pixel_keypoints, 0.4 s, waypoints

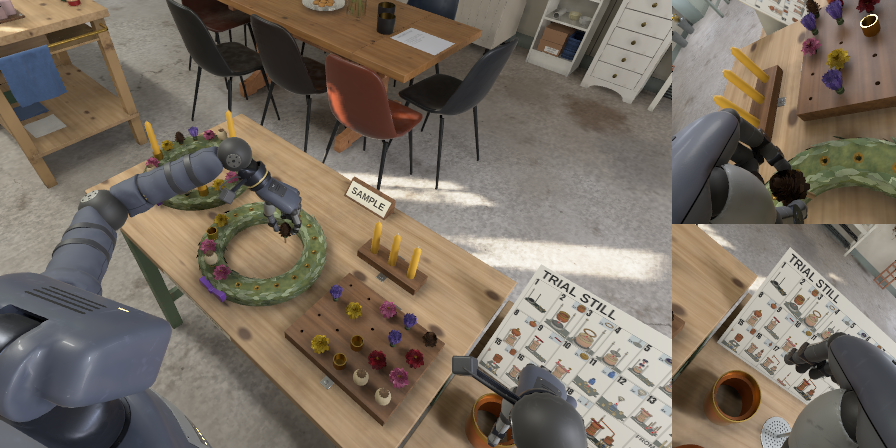R 272 285 641, -4 68 73, 65 -54 53, 96, tips 15 -12 123, 21 106 124, 4 106 125, -13 107 122, -28 104 102. L -124 12 1004, -3 68 73, -98 -18 12, 15, tips 15 -26 124, 15 -67 125, 7 -45 63, -11 -43 56, -22 -41 51. Base. Camera 869, 4 -68 -73

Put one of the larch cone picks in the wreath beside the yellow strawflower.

R704725500 L404408570406461563414463565t500491498i501508498m500501500r500500500l501501501 B500500500
